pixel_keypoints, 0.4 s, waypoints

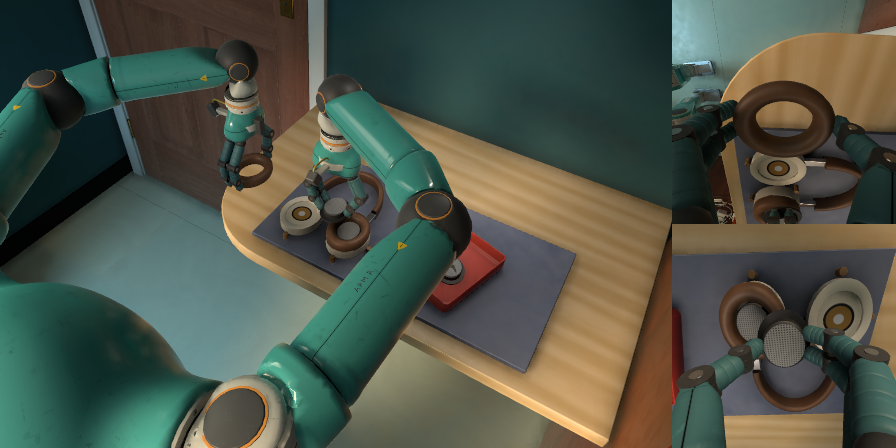R -1 -37 1039, -3 69 72, -86 -39 34, 37, tips 0 -28 145, 12 26 146, -12 27 147. L -170 -113 1106, -1 69 72, 54 -60 59, 87, tips 0 54 145, 12 -50 147, -12 -50 147. Base. Camera 816, 2 -69 -72

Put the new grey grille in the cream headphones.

R464389529475468530457455524t500508498i500494498m500495499 L408341501429397497400434505t500463495i500530497m500529497 B500500500
